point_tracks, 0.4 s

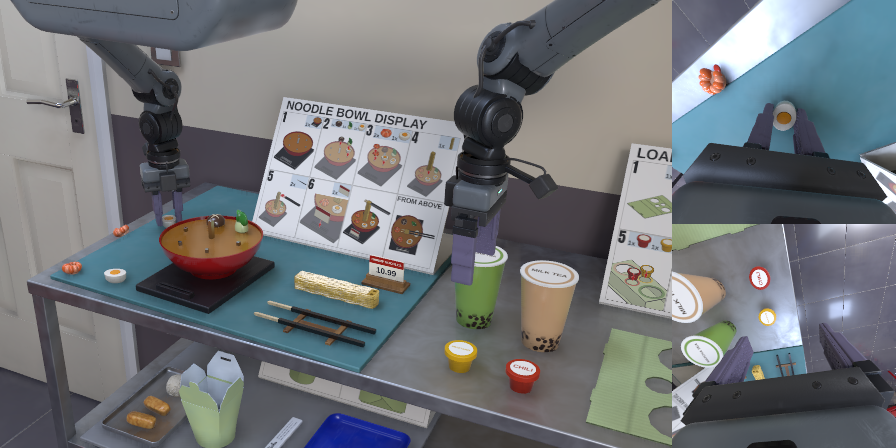R 195 50 1074, -1 91 40, -46 35 -82, 94. L -361 -14 1647, -1 91 41, 93 -14 34, 30. Base. Camera 1556, 1 -91 -40
0: (481.0, 178.4, 1.025)
1: (485.5, 243.3, 1.120)
2: (460.3, 275.1, 1.027)
10: (163.2, 164.1, 1.598)
11: (179.4, 215.1, 1.655)
12: (155.9, 218.3, 1.638)
base: (0.000, 0.000, 0.000)

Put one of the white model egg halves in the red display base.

0: (480.9, 178.4, 1.025)
1: (485.4, 243.3, 1.120)
2: (460.2, 275.1, 1.027)
10: (163.4, 125.1, 1.550)
11: (173.0, 180.1, 1.601)
12: (163.2, 181.0, 1.596)
